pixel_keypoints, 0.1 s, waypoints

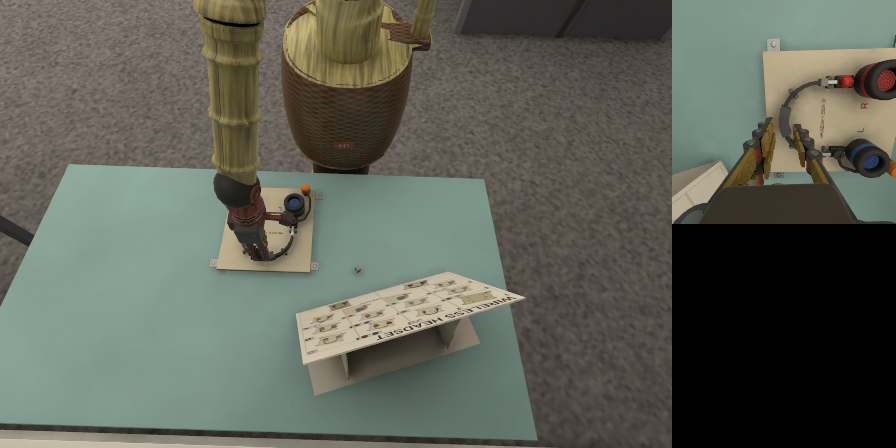R -188 63 882, -2 48 88, 1 -88 48, 29. Base. Camera 887, 2 -47 -88

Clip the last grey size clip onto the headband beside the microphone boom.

R440495471449540477445519472 B500499500
